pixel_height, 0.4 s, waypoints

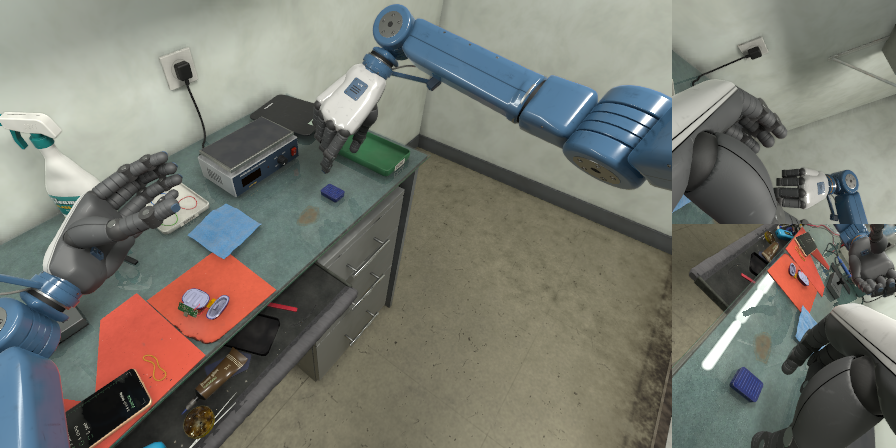R 9 513 707, -20 97 16, -63 0 -78, 53, tips 23 15 177, 22 117 179, 9 61 105, -14 57 93, -31 55 84. L -271 374 443, 86 -29 41, 40 -11 -91, 112, tips 21 0 177, 30 -133 178, 6 -133 178, -18 -134 173, -39 -133 153. Camera 611, 0 72 69, 100 0 0

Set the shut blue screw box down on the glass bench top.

R340153100500500500499t499500500i500501499m500500500r500501499l500500500 L161183236500500500501t500500500i500500500m500500500r500500500l500498500
